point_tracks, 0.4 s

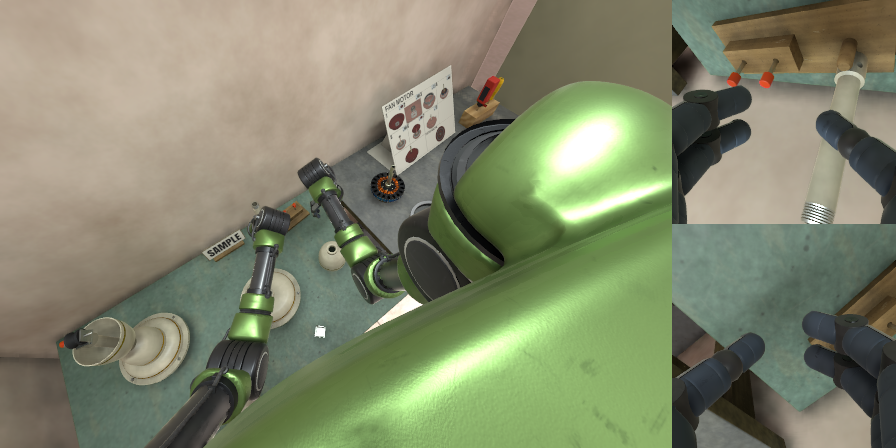R -47 -42 960, -23 46 86, -97 0 -26, 23, tips 0 -21 146, 12 20 147, -12 20 147. L -224 -7 916, 5 -13 99, -91 40 10, 40, tips 0 29 145, 12 -28 147, -12 -28 147. Base. Camera 951, 0 -48 -87
0: (329.3, 193.7, 0.857)
1: (328.2, 211.7, 0.966)
2: (316.9, 211.6, 0.954)
3: (0.000, -0.021, 0.146)
4: (0.012, 0.020, 0.147)
5: (-0.012, 0.020, 0.147)
10: (261.4, 226.1, 0.798)
11: (265.1, 224.5, 0.919)
12: (279.9, 217.9, 0.914)
13: (0.000, 0.029, 0.145)
14: (0.012, -0.028, 0.147)
15: (-0.012, -0.028, 0.147)
base: (0.000, 0.000, 0.000)

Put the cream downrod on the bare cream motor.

0: (329.2, 193.7, 0.857)
1: (328.3, 211.7, 0.966)
2: (316.8, 211.7, 0.954)
10: (251.6, 231.9, 0.825)
11: (256.6, 226.5, 0.945)
12: (272.4, 226.0, 0.941)
14: (0.012, -0.028, 0.146)
15: (-0.012, -0.028, 0.146)
